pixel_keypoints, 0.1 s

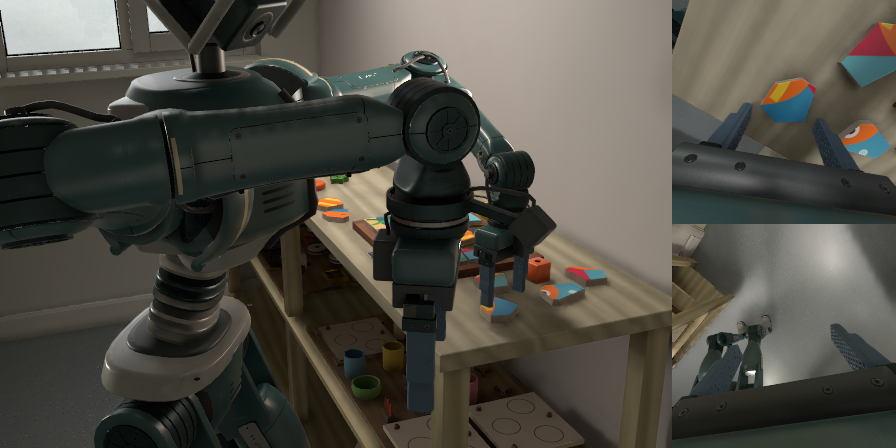R 80 117 675, 3 94 33, -21 33 -92, 110. L 279 113 1306, 2 94 34, 75 -24 62, 77. Base. Camera 597, -3 -94 -33

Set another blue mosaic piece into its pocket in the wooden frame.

R592505500 L668500501
